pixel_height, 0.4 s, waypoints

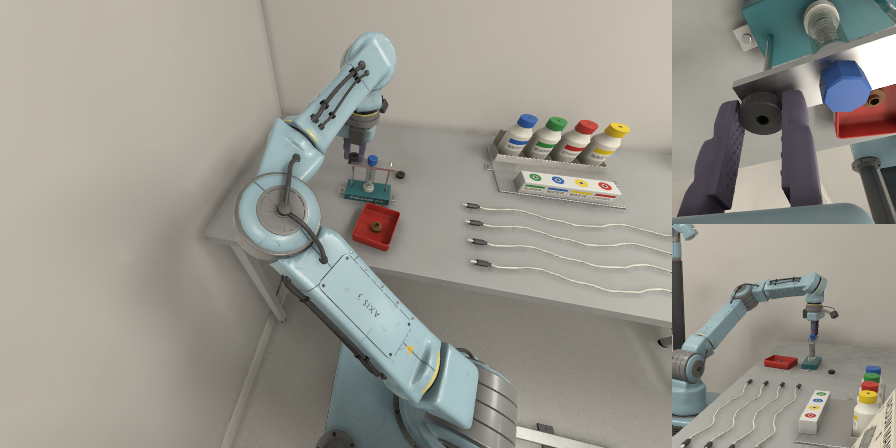R 55 363 485, 0 100 0, 94 0 -35, 24. Camera 489, 0 79 61, 100 0 0

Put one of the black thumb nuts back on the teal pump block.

R358155125500500500515
